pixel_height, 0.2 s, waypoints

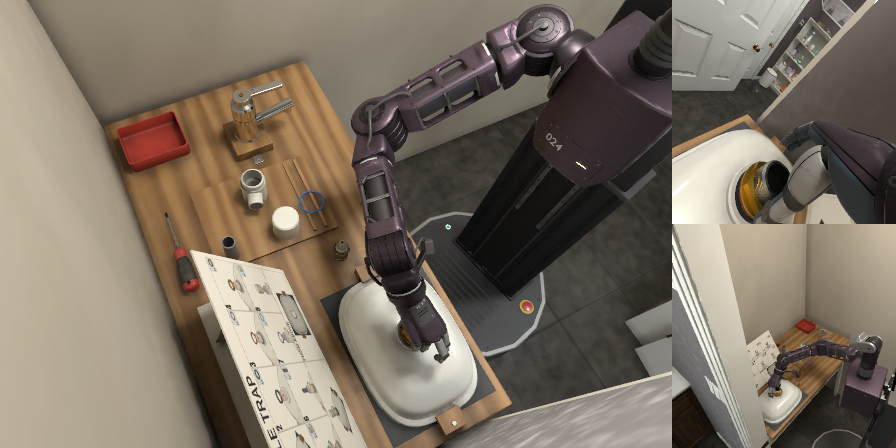R 211 886 216, 8 99 -11, 59 -13 -80, 80, tips 10 -10 103, 20 82 106, 6 82 105, -8 34 55, -18 33 50. Camera 1021, 5 90 44, 100 -6 0

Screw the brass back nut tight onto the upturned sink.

R434333133497501511486t506504501i500500500m500500500r500500499l500500500
